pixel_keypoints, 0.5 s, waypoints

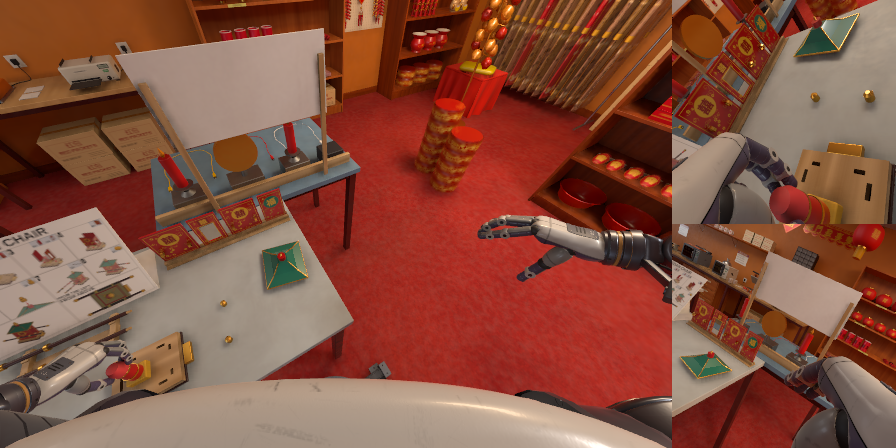R 351 65 470, -47 47 75, -64 -76 7, 96, tips 15 -12 123, 21 106 124, 4 106 125, -13 107 122, -28 104 102. L -506 335 516, 1 61 79, -26 76 -59, 26, tips 15 -25 125, 24 -66 126, 6 -65 125, -10 -43 55, -22 -42 50. Base. Head 0 51. Camera 1525, 0 -63 -78

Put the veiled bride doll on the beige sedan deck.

R738506500685576499646513499t500500500i500500500m500500500r500500500l500500500 L234704506272736497291695509t500506500i500494500m500494500r500500500l501500501 B500500500
